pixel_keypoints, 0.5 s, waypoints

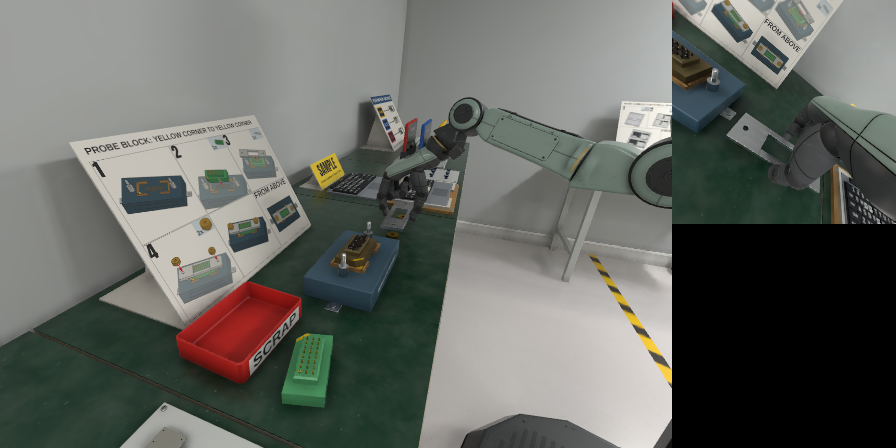R 157 -31 825, -3 92 40, -93 -17 32, 29, tips 19 23 149, 20 88 150, 8 54 76, -13 52 67. Camera 353, 3 -91 -40

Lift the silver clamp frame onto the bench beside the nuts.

R566415504568486507554484502t501519496i503480496m500499501r500500500
